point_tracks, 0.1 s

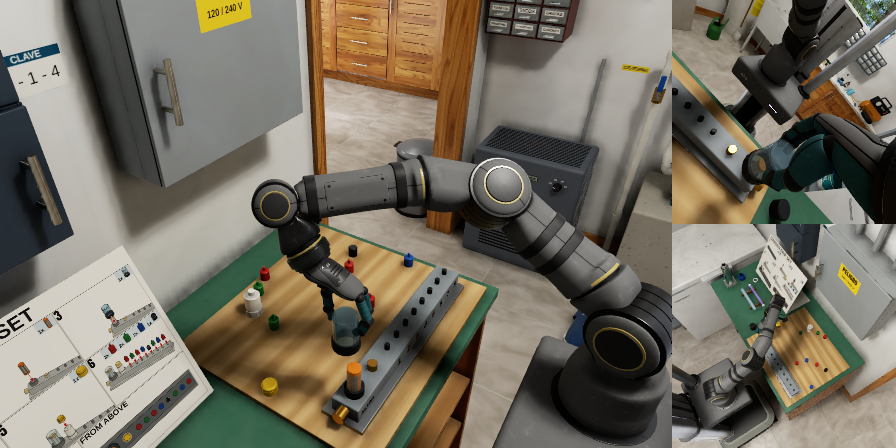R 16 148 793, 2 82 57, 86 28 -43, 35, tips 13 14 104, 18 62 105, 3 62 105. Base. Camera 1579, -2 -82 -57
0: (344.6, 258.2, 0.725)
1: (329.9, 313.0, 0.805)
2: (361.1, 325.8, 0.781)
3: (0.013, 0.014, 0.104)
4: (0.018, 0.062, 0.105)
5: (0.003, 0.062, 0.105)
base: (0.000, 0.000, 0.000)

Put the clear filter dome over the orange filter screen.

0: (352.4, 267.5, 0.705)
1: (339.7, 327.4, 0.778)
2: (365.8, 332.0, 0.769)
3: (0.015, 0.036, 0.099)
4: (0.017, 0.050, 0.102)
5: (0.004, 0.056, 0.103)
